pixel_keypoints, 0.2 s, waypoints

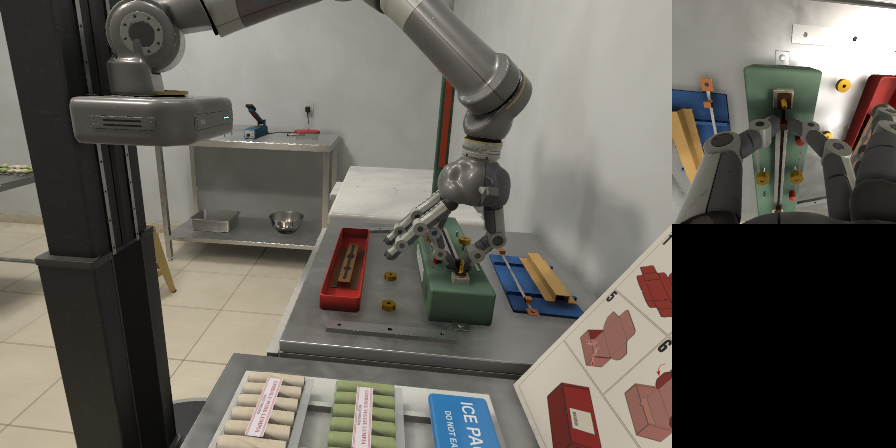R 211 58 721, -9 93 35, -99 -13 8, 4, tips 0 -16 174, 30 116 164, 0 12 177, -30 118 162. Base. Camera 366, 3 -95 -32

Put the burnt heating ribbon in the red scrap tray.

R635447491626546497615544497t500534480i500492505m500451464r500492506 B500500500
